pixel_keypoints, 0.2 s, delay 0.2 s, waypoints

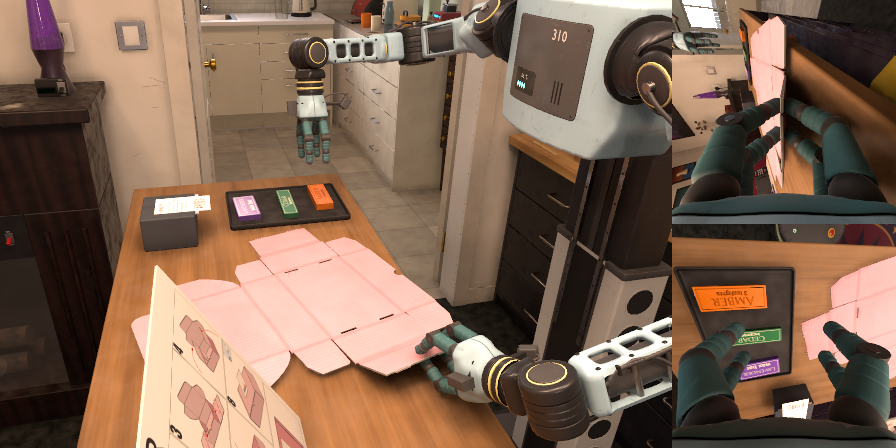R -52 -157 1238, 4 96 27, 24 25 -94, 81, tips 19 -48 131, 19 49 131, -19 49 131, -19 -48 131. L 146 190 813, -46 -4 89, 17 98 13, 0, tips 19 5 130, 19 -7 130, -19 -7 131, -19 5 131. Base. Camera 570, 1 -89 -45

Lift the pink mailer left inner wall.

R474315501472391503482400498t500501500i500499500m500500500r500501500 L647713467600680479595663476t500477485i500534474m500535472r500465473 B501500500
